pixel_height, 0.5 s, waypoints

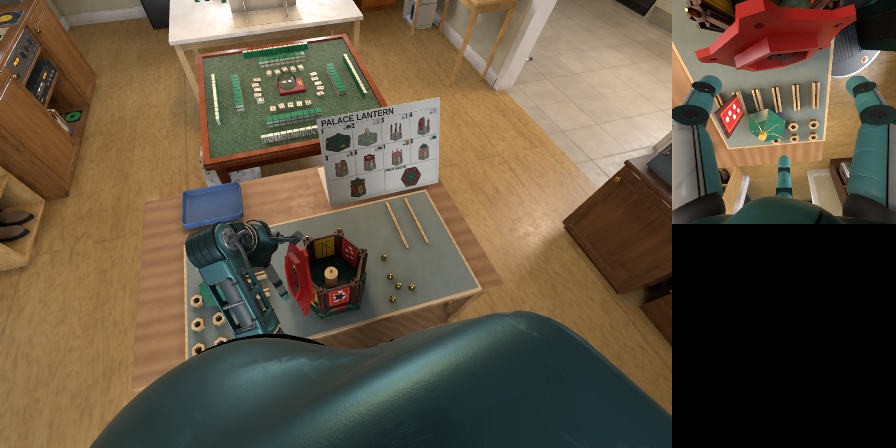R -168 667 306, 2 100 0, -36 1 -93, 148, tips 0 -85 152, 73 42 152, -73 42 153. Base. Head -37 57. Camera 893, 0 84 54, 100 0 0

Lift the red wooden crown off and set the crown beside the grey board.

R263272209500485469480t500509500i491495501m508495500 B500500500
